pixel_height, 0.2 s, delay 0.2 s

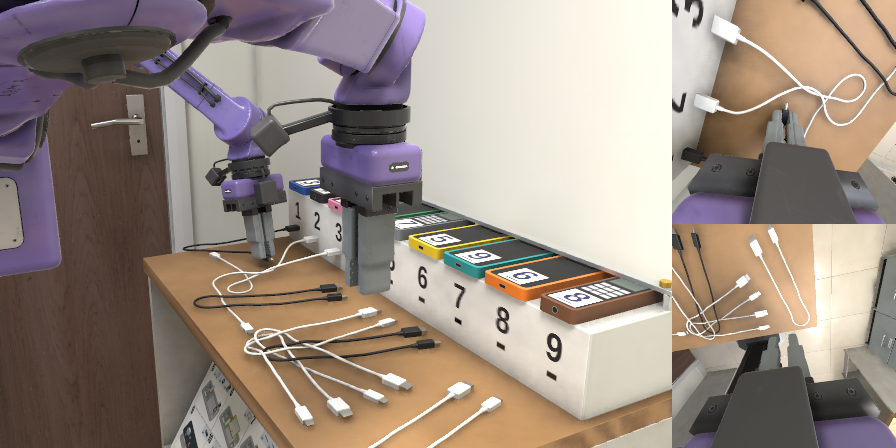R 28 215 584, 0 100 0, 46 0 -89, 14. L -123 357 1093, 14 98 -15, -75 0 -66, 8. Base. Camera 387, 0 27 96, 100 0 0

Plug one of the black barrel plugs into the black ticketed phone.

R366274172 L262215084500481500492 B500500500
